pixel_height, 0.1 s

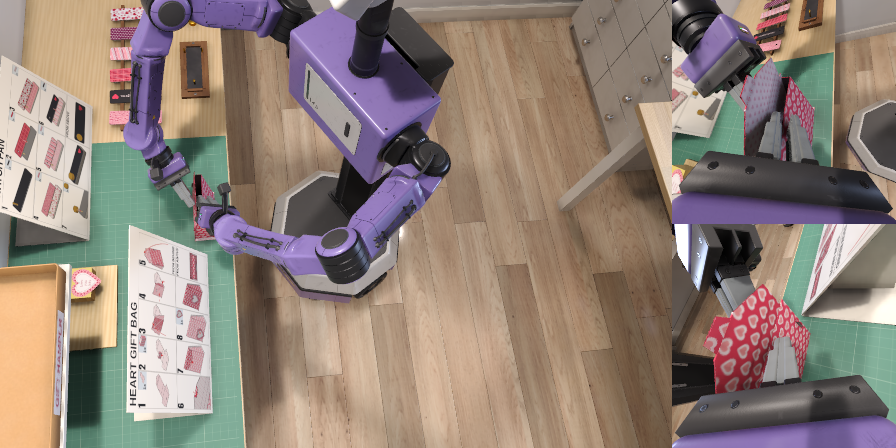R -252 1509 626, 49 69 -54, -85 21 -49, 0. L -210 1493 618, -44 62 65, 87 48 13, 13. Base. Camera 1638, 8 93 35, 100 -9 0

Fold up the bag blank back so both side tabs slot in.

R189200129500500500500 L205199146498500513501 B500500500
